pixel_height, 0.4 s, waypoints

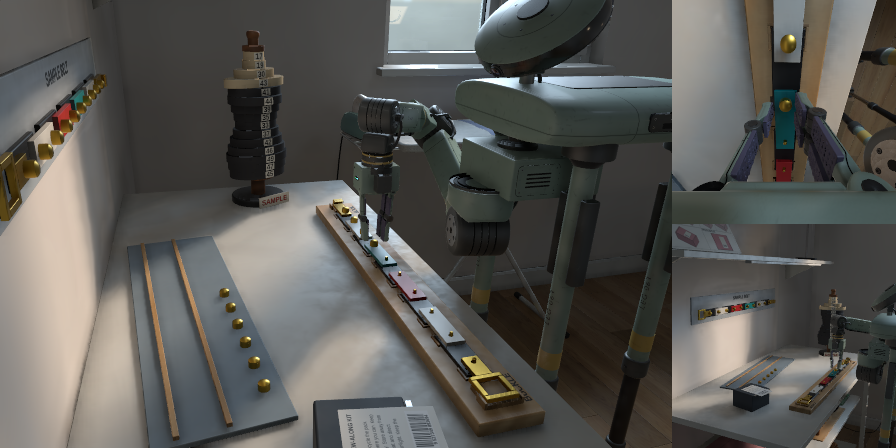R 89 442 1087, 0 100 0, 96 0 29, 27. Base. Camera 514, 1 37 93, 100 -2 0

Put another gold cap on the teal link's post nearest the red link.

R332233085500445500500 B500500500
